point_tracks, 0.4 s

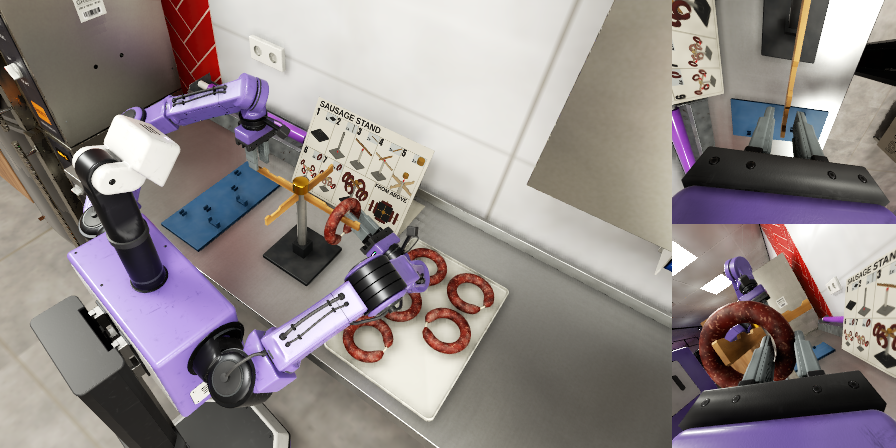R 49 -18 1191, -66 -72 22, 58 -30 76, 31. L -207 -168 1237, -3 66 75, -64 56 -53, 28. Base. Camera 1104, 4 -66 -75
0: (386.0, 250.0, 1.164)
1: (348.6, 218.9, 1.171)
2: (359.3, 213.3, 1.210)
10: (253.4, 123.3, 1.147)
11: (251.2, 164.7, 1.224)
12: (264.3, 155.8, 1.250)
base: (0.000, 0.000, 0.000)

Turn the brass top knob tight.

0: (376.1, 244.1, 1.178)
1: (342.6, 211.7, 1.197)
2: (346.9, 209.6, 1.213)
10: (254.6, 127.0, 1.159)
11: (252.1, 167.8, 1.236)
12: (264.9, 159.0, 1.261)
